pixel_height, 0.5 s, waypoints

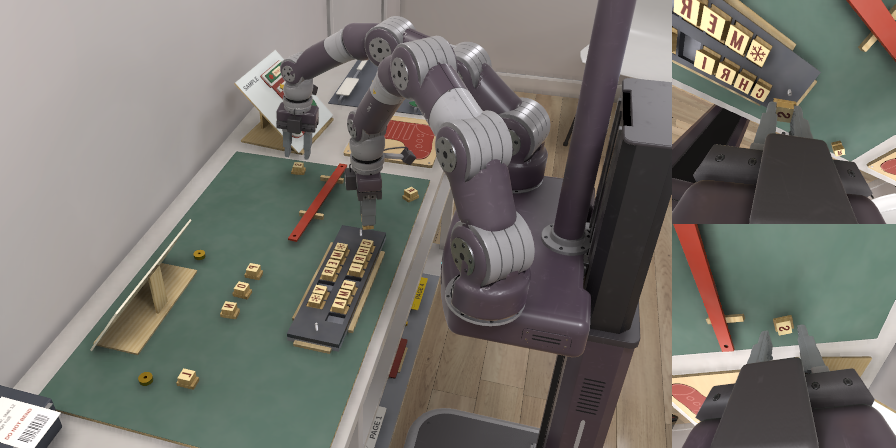R -118 918 1531, -6 100 1, -98 -6 17, 39. L 47 905 1238, 1 100 1, -7 -1 100, 23. Base. Camera 991, -1 60 80, 100 2 0

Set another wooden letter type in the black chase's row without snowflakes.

R296153064501500501500 L354250085498392500497 B500500500
